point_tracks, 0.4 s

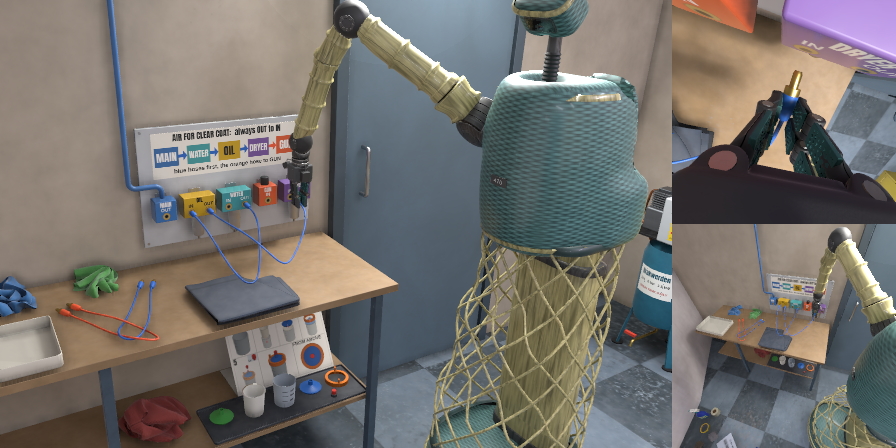R -137 -85 2318, -5 91 42, 86 -17 49, 15. Base. Camera 1774, 3 -93 -36
0: (299.1, 169.9, 2.268)
1: (294.0, 200.9, 2.309)
2: (302.4, 199.4, 2.327)
base: (0.000, 0.000, 0.000)

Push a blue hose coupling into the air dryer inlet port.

0: (297.9, 168.9, 2.276)
1: (294.7, 199.6, 2.321)
2: (299.4, 198.7, 2.331)
